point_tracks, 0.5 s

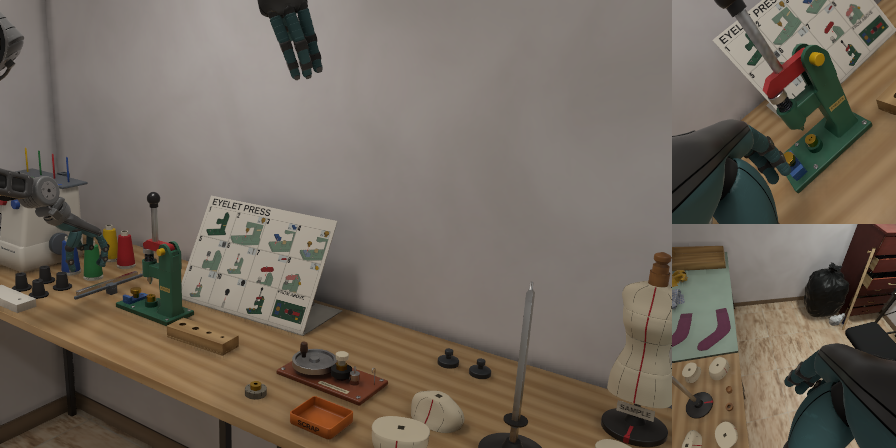R -52 -256 1065, 19 73 65, 34 58 -74, 96, tips 15 -12 123, 21 106 124, 4 106 125, -13 107 122. L -625 100 1817, -4 96 26, -70 16 -69, 60, tips 15 -9 124, 23 -85 126, 6 -84 125, -10 -40 66. Base. Camera 784, 3 -96 -28
0: (280.1, -29.9, 0.986)
1: (288.3, 33.4, 1.108)
2: (312.1, 64.9, 1.022)
3: (0.015, -0.012, 0.123)
4: (0.021, 0.106, 0.124)
5: (0.004, 0.106, 0.125)
6: (-0.013, 0.107, 0.122)
10: (83.5, 216.5, 1.786)
11: (70.7, 266.0, 1.790)
12: (100.7, 259.7, 1.845)
13: (0.015, -0.009, 0.124)
14: (0.023, -0.085, 0.126)
15: (0.006, -0.084, 0.125)
16: (-0.010, -0.040, 0.066)
base: (0.000, 0.000, 0.000)

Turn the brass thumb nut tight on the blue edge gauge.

done
